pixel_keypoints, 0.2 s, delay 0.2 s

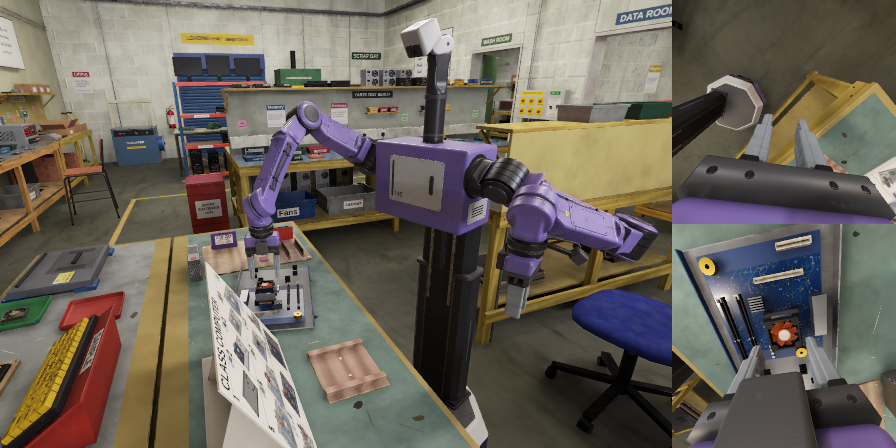R -210 145 1094, 2 94 33, -99 6 -11, 61. L 370 169 761, 1 94 34, -63 27 -73, 33. Base. Camera 599, -2 -94 -34

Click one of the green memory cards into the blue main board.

R432496594441547589430549592 L686542500
